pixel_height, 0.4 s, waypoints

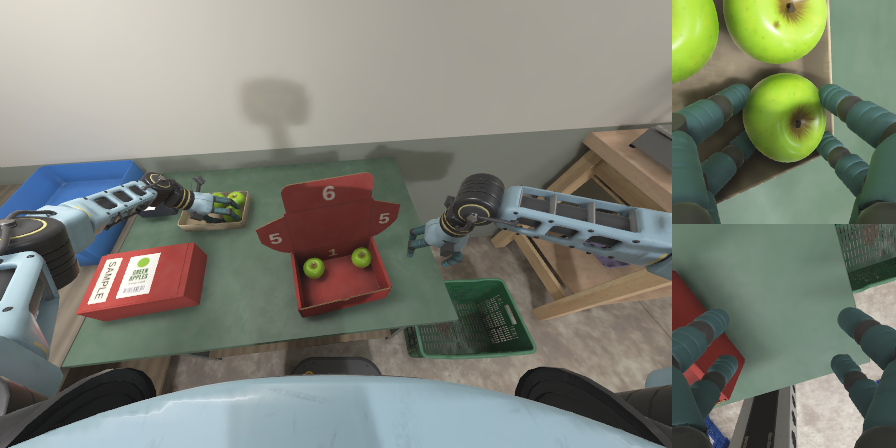R 235 506 268, -2 100 8, 96 4 -28, 70, tips 18 -43 131, 19 43 131, -19 43 131, -19 -43 131. L -357 601 460, 50 82 27, 86 -50 -6, 42, tips 19 29 130, 19 -29 131, -19 -26 130, -19 30 131. Base. Head 0 55. Camera 640, 0 82 57, 100 0 0

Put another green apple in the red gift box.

R428251134500500500501t500499500m500500500r500500500 L223211062500500500485t500493499i500512497m500509498r500487497 B500500500
